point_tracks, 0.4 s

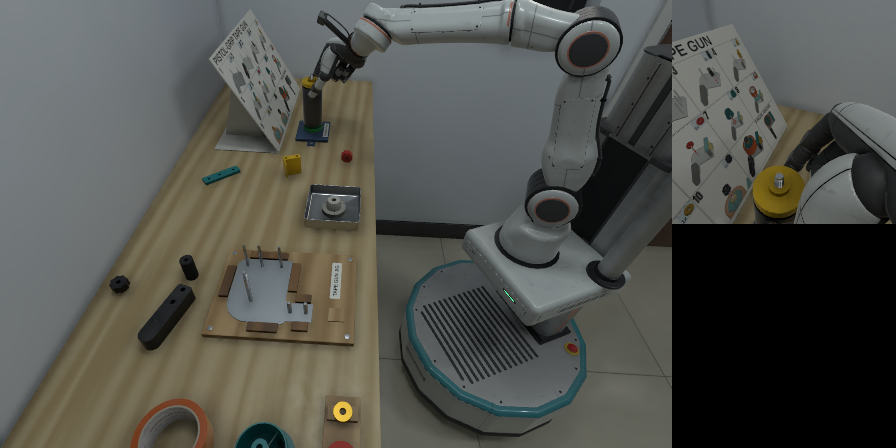R -64 -394 1084, -55 57 61, 2 -72 69, 31, tips 21 31 177, 21 103 178, 9 64 89, -14 60 80, -31 60 72. Base. Camera 1481, 2 -71 -70
0: (335.5, 50.0, 1.011)
1: (312.0, 89.9, 1.066)
2: (313.0, 81.5, 1.102)
3: (0.021, 0.031, 0.177)
4: (0.021, 0.103, 0.178)
5: (0.009, 0.064, 0.089)
6: (-0.014, 0.060, 0.080)
7: (-0.031, 0.060, 0.072)
base: (0.000, 0.000, 0.000)

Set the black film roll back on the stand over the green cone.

0: (335.6, 51.1, 1.013)
1: (312.3, 89.7, 1.073)
2: (313.1, 83.6, 1.099)
3: (0.021, 0.035, 0.176)
4: (0.022, 0.098, 0.177)
6: (-0.014, 0.060, 0.079)
